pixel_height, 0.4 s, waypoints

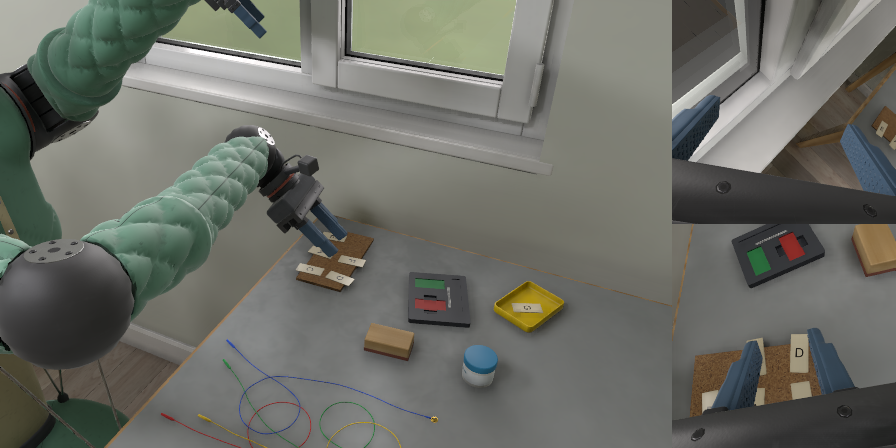R 1 611 861, 68 70 -22, -31 0 -95, 42. L -159 364 1295, 66 75 7, 14 -2 -99, 110. Camera 691, 0 56 83, 100 -1 0

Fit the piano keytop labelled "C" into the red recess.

R306245057500504501500 L257022326500500500500
